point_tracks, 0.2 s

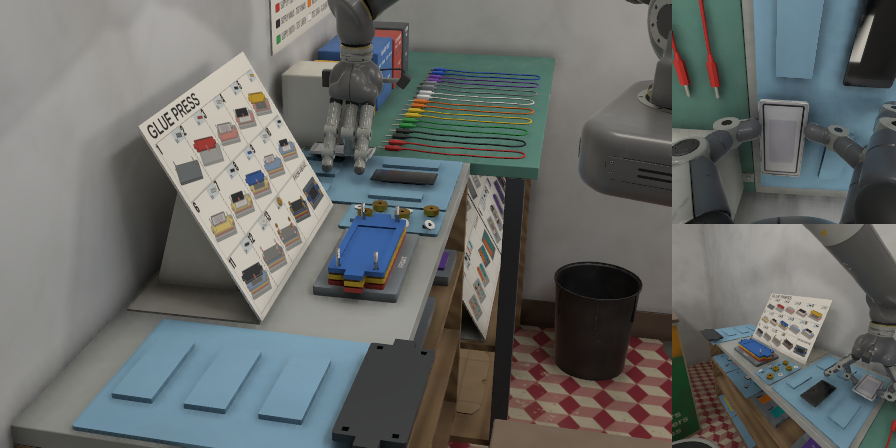R 40 -146 1828, 2 91 41, -24 41 -88, 48, tips 0 -38 161, 30 117 164, 0 33 161, -30 116 164. Base. Camera 616, -1 -92 -39
0: (355.5, 86.9, 1.778)
1: (359.7, 141.4, 1.858)
2: (352.0, 153.3, 1.798)
3: (0.000, -0.038, 0.161)
4: (0.030, 0.117, 0.164)
5: (0.000, 0.033, 0.161)
6: (-0.030, 0.116, 0.164)
base: (0.000, 0.000, 0.000)

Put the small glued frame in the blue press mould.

0: (355.5, 78.0, 1.771)
1: (358.9, 134.3, 1.845)
2: (352.9, 143.4, 1.797)
3: (0.000, -0.034, 0.159)
4: (0.030, 0.112, 0.167)
5: (0.000, 0.029, 0.160)
6: (-0.030, 0.108, 0.169)
